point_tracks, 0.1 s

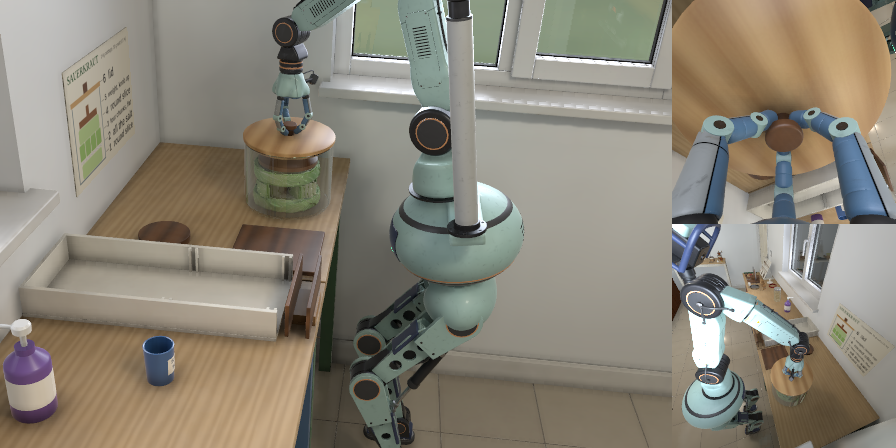R -118 -247 2001, -3 91 42, 37 40 -84, 18, tips 0 -16 144, 13 8 144, -17 10 146. Base. Camera 924, 5 -88 -47
0: (290.0, 82.1, 1.950)
1: (287.2, 125.5, 2.017)
2: (291.9, 129.8, 1.985)
3: (0.000, -0.016, 0.144)
4: (0.013, 0.008, 0.144)
5: (-0.017, 0.010, 0.146)
base: (0.000, 0.000, 0.000)

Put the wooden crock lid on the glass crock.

0: (290.3, 83.4, 1.953)
1: (288.4, 127.5, 2.013)
2: (291.3, 130.2, 1.993)
3: (0.000, -0.003, 0.137)
4: (-0.009, -0.001, 0.131)
5: (0.009, -0.004, 0.128)
